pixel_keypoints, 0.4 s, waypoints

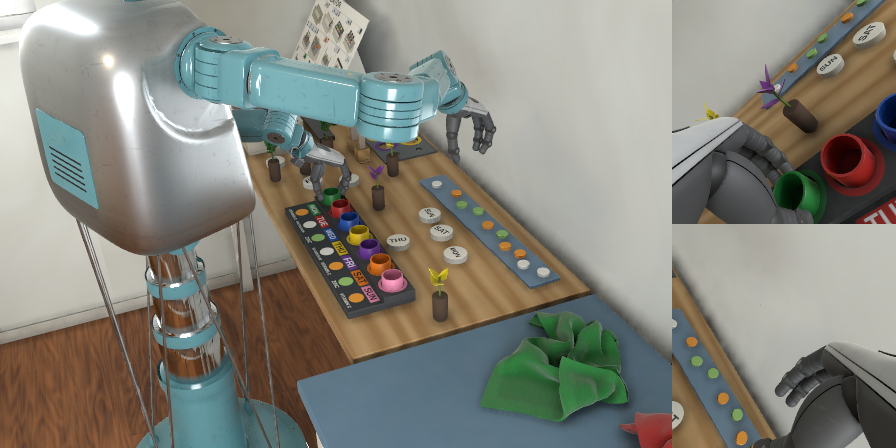R 259 -145 1620, 8 85 52, 78 -38 50, 47, tips 15 16 124, 22 78 125, 4 78 126. L -11 -75 1920, 6 84 54, -89 29 -35, 36, tips 15 -21 125, 21 -72 126, 4 -71 125. Base. Camera 983, -8 -85 -52

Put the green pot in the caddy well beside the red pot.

R630305500617399499642380501t500499500i500500500m500500500 L491384500483457500506446501t500505500i500495500m500495500 B500500500
